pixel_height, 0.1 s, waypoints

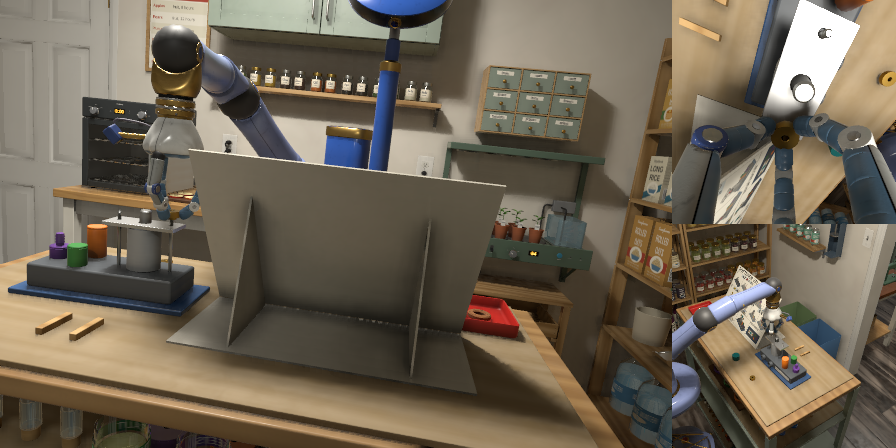R -256 149 762, 0 100 0, 27 0 96, 21, tips 0 -17 146, 16 9 146, -17 9 146. Base. Camera 313, 2 18 98, 99 -11 0

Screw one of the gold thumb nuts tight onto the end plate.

R170209164500500500485t500509496i488493494m511493494 B500500500
